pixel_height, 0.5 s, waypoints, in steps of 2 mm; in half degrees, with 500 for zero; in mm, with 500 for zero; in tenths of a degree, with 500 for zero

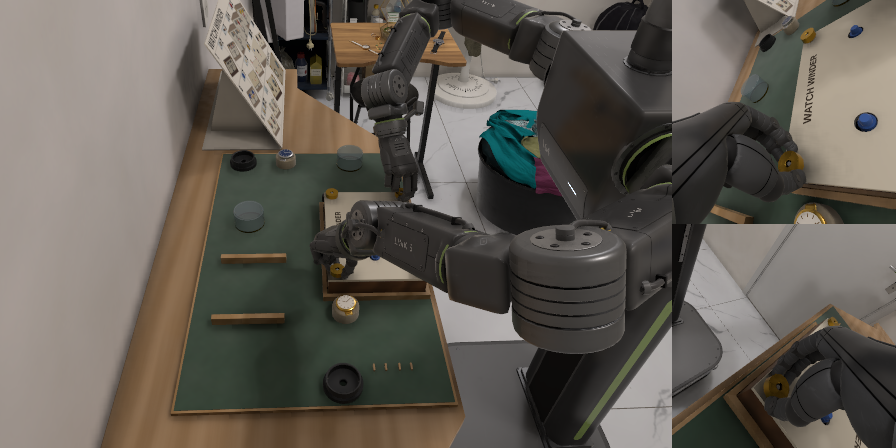R 150 652 833, -1 100 0, 33 0 -94, 19, tips 12 24 104, 20 56 105, 6 55 105, -8 34 55, -18 33 49. L 23 651 615, 0 100 0, 63 0 -78, 17, tips 15 -25 104, 21 -54 105, 5 -54 105, -9 -36 47, -18 -35 43. Base. Camera 1539, 2 67 75, 100 -3 0

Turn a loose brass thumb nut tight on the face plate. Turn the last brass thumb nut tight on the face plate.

R400190444500536500483t502512497i499493498m499493497r500500496l501501497 L337268444500501500485t491484494i499508498m500508497r500501500l501501501 B500500500
